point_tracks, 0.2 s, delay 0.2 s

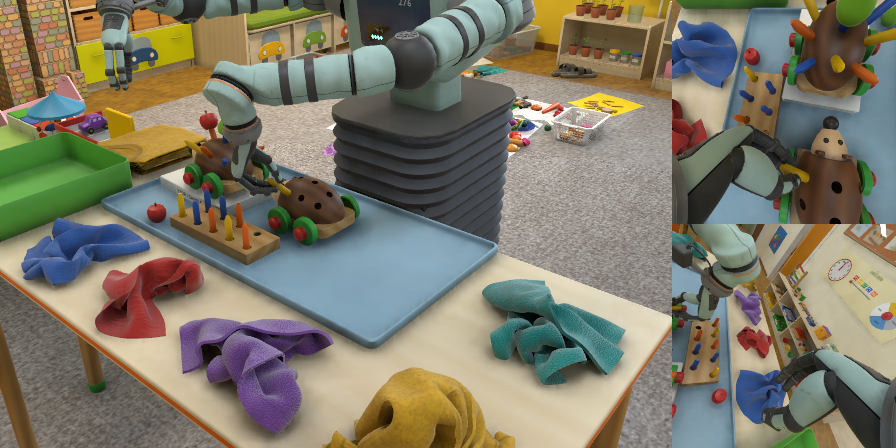R -381 -259 1210, 2 88 48, -2 48 -88, 32, tips 13 17 105, 20 61 105, 5 62 106. L -111 -73 1205, 70 47 53, 67 -68 -28, 5, tips 13 -29 104, 20 -48 105, 5 -46 105. Base. Camera 609, -1 -88 -47
0: (111.5, 10.4, 1.152)
1: (127.5, 75.0, 1.232)
2: (118.9, 83.3, 1.187)
3: (0.013, 0.017, 0.105)
4: (0.020, 0.061, 0.105)
5: (0.005, 0.062, 0.106)
10: (219.8, 146.5, 1.141)
11: (277.6, 177.1, 1.202)
12: (268.4, 187.0, 1.209)
13: (0.013, -0.029, 0.104)
14: (0.020, -0.048, 0.105)
15: (0.005, -0.046, 0.105)
base: (0.000, 0.000, 0.000)

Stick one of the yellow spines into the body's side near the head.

0: (111.5, 10.5, 1.152)
1: (127.5, 75.1, 1.232)
2: (118.8, 83.4, 1.187)
10: (224.6, 149.9, 1.147)
11: (280.9, 181.2, 1.208)
12: (273.7, 189.0, 1.214)
13: (0.013, -0.033, 0.103)
14: (0.019, -0.045, 0.105)
15: (0.005, -0.045, 0.104)
